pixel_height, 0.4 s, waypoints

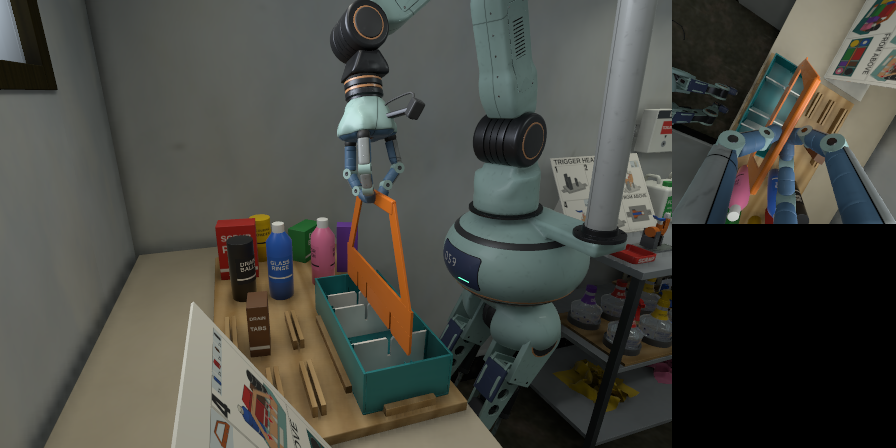R 59 155 575, 9 95 -28, -96 1 -28, 3, tips 0 -11 145, 5 7 144, -5 7 143. Base. Camera 455, 0 33 94, 100 0 0

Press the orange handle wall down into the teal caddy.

R373197296500500500527t500529479i472480472m527481473 B500500500
